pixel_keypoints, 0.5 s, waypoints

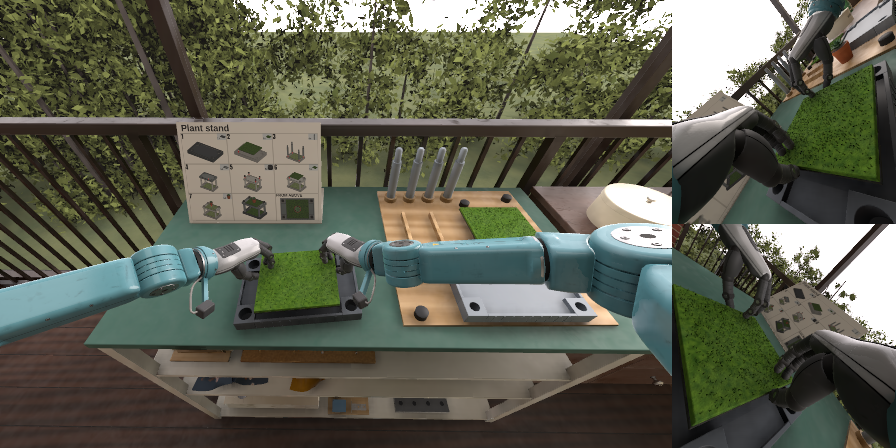R -8 96 616, -24 51 83, -63 -73 27, 22, tips 12 27 124, 24 64 125, 6 64 125. L -175 106 603, 21 51 84, -61 74 -30, 23, tips 12 -26 124, 24 -64 125, 6 -64 125. Base. Head 0 44. Camera 561, 0 -72 -69

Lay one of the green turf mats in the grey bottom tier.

R508526501498566504491553497t504504499i500499500m500499500 L400534502423573505431559498t504495499i500500500m500500500 B500500500
